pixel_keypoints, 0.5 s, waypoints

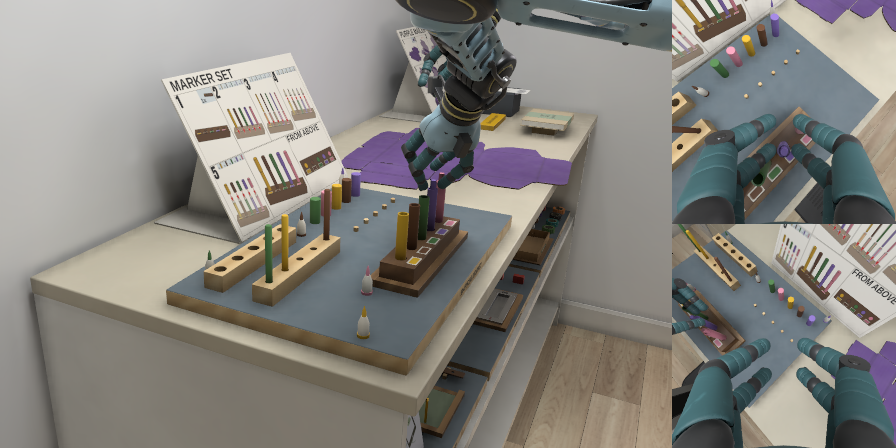R 182 -247 1194, -53 83 14, -32 -36 88, 27, tips 19 -22 131, 19 22 131, -19 22 131, -19 -22 131. L 147 -79 1037, -19 59 79, 95 -10 30, 17, tips 19 17 131, 19 -16 131, -19 -17 131, -19 16 131. Base. Camera 456, 3 -93 -37

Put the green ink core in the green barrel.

R637208499605298499593291499t500500500i500500500m500500500r500500500 L613323483599406486575408484t500501500i500498500m500497500r500502500 B500499500
